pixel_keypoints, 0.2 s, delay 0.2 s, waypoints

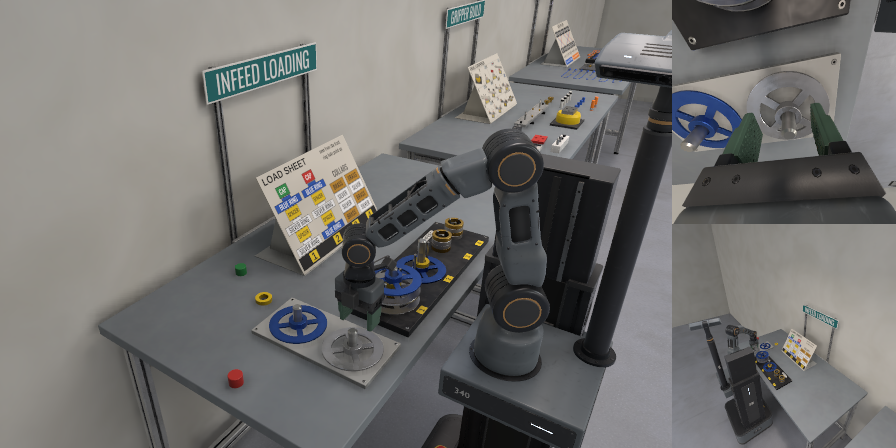R 53 208 1166, 3 87 48, 82 25 -51, 61. Base. Camera 824, -1 -88 -48

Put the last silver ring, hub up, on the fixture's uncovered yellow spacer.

R516585488501642488532661488 B501500500
